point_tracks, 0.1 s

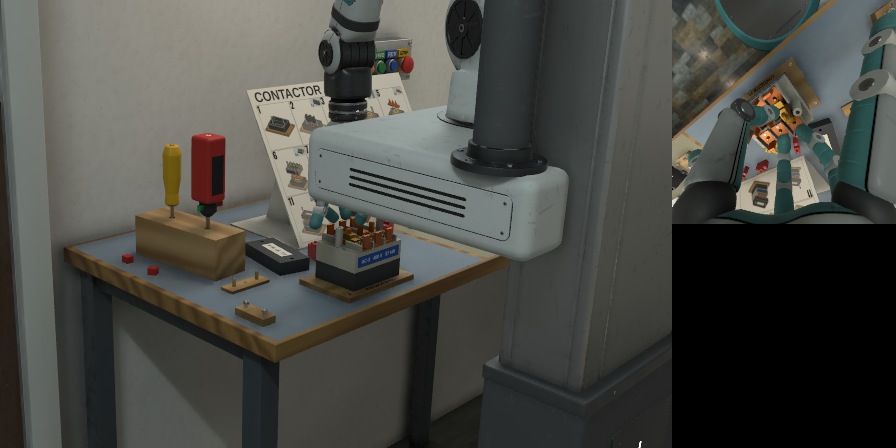R 20 -16 1458, 1 97 25, -73 -16 66, 30, tips 0 -22 147, 112 -37 130, 14 19 147, -14 19 147, -111 -36 131. Base. Camera 548, 4 -95 -30
0: (347.2, 137.3, 1.427)
1: (359.7, 215.3, 1.441)
2: (336.2, 210.3, 1.474)
3: (0.000, -0.022, 0.147)
4: (0.112, -0.037, 0.130)
5: (0.014, 0.019, 0.147)
6: (-0.014, 0.019, 0.147)
7: (-0.111, -0.036, 0.131)
base: (0.000, 0.000, 0.000)

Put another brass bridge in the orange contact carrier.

0: (347.2, 136.1, 1.427)
1: (359.6, 214.1, 1.441)
2: (336.5, 209.2, 1.473)
4: (0.113, -0.037, 0.129)
7: (-0.113, -0.037, 0.129)
